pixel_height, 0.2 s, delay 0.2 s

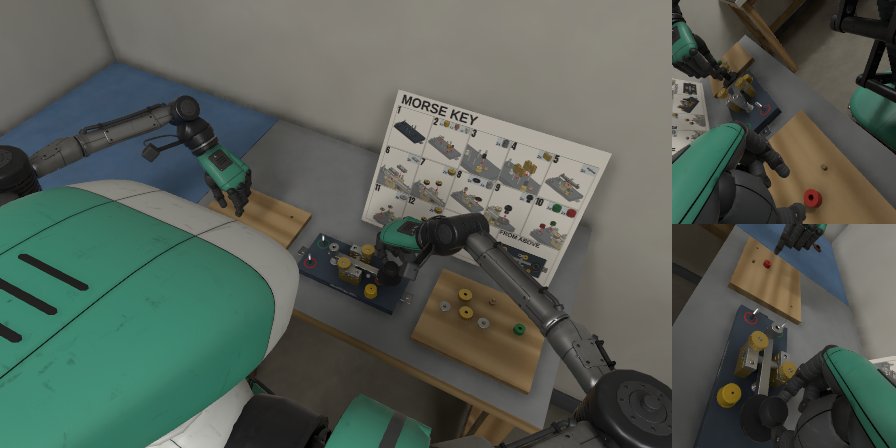R 115 766 539, 0 100 3, -70 -2 71, 10, tips 9 30 123, 15 66 126, 7 45 70, -10 42 62, -21 41 56. L -222 771 693, 0 100 0, -80 0 60, 17, tips 16 -25 125, 15 -69 125, 7 -44 74, -10 -40 66, -21 -39 59. Base. Camera 849, 0 77 64, 100 -1 0

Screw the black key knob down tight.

R391265084500500500510t509492501i499506500m500500500l499500500 L229206079500500500501t500499500i500501500m500500500r500500499l500500500 B500500500
